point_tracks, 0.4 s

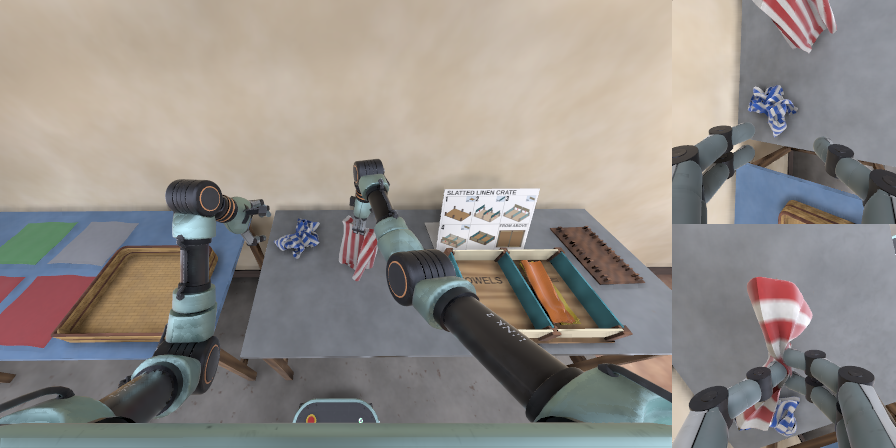R 89 16 789, 0 67 74, -35 70 -62, 0, tips 0 -6 142, 12 7 144, -12 7 145. L -212 4 648, 24 23 94, 0 97 -24, 52, tips 0 35 145, 12 -34 146, -12 -34 147. Base. Head 0 48. Camera 892, 0 -67 -74
0: (363.2, 202.3, 0.700)
1: (361.0, 225.4, 0.795)
2: (359.3, 229.4, 0.783)
3: (0.000, -0.006, 0.142)
4: (0.012, 0.007, 0.144)
5: (-0.012, 0.007, 0.145)
10: (234.2, 213.1, 0.535)
11: (260.8, 236.7, 0.639)
12: (262.7, 212.4, 0.657)
13: (0.000, 0.035, 0.145)
14: (0.012, -0.034, 0.146)
15: (-0.012, -0.034, 0.147)
base: (0.000, 0.000, 0.000)
head: (-0.001, 0.838)

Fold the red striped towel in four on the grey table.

0: (359.7, 201.4, 0.703)
1: (357.3, 224.5, 0.798)
2: (356.6, 228.7, 0.785)
3: (0.000, 0.016, 0.128)
4: (0.012, -0.012, 0.135)
5: (-0.012, -0.012, 0.135)
10: (234.3, 213.1, 0.535)
11: (260.9, 236.8, 0.639)
12: (262.8, 212.4, 0.656)
13: (0.000, 0.036, 0.145)
